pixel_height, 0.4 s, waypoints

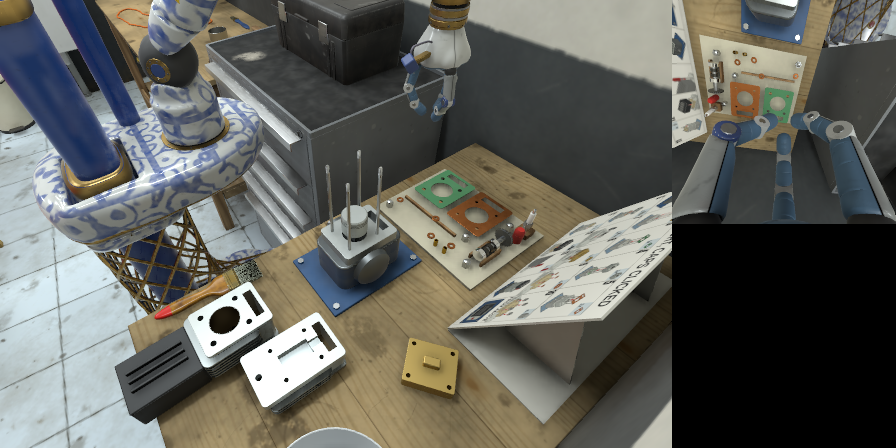R 165 364 626, -1 100 0, -25 0 97, 19, tips 0 -17 147, 15 9 146, -15 8 146. Base. Camera 622, -3 73 68, 100 4 0

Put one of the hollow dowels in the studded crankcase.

R438184144499545499501t500500500i501500500m499500500
